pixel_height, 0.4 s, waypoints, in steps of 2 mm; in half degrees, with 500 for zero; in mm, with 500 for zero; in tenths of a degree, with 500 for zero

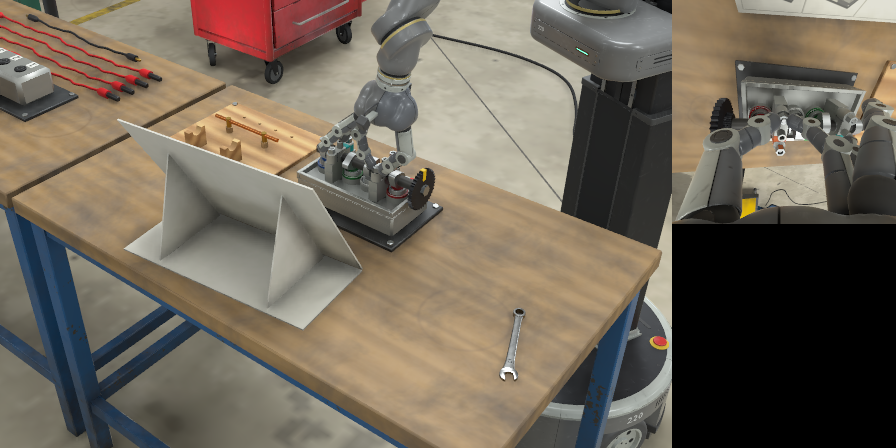R 70 865 1400, -13 99 9, -80 -15 58, 7, tips 0 -17 174, 30 107 170, 0 13 177, -30 100 174. Base. Camera 1803, -1 58 81, 100 1 0

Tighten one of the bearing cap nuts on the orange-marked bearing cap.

R377162469500527500493t500516493i500493504m500471485r500496502 B500500500
